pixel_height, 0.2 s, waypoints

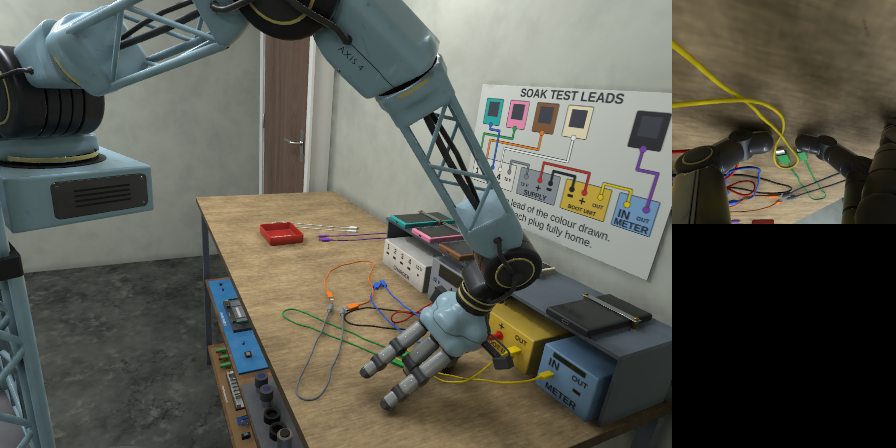R 198 484 641, -23 94 25, -82 -5 -57, 25, tips 0 -25 157, 30 125 157, 0 24 160, -30 125 157. Base. Camera 489, 2 32 95, 100 -7 0

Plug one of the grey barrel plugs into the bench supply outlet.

R426370004500500501488t500505500i500500500m500492500r500500500 B500500501
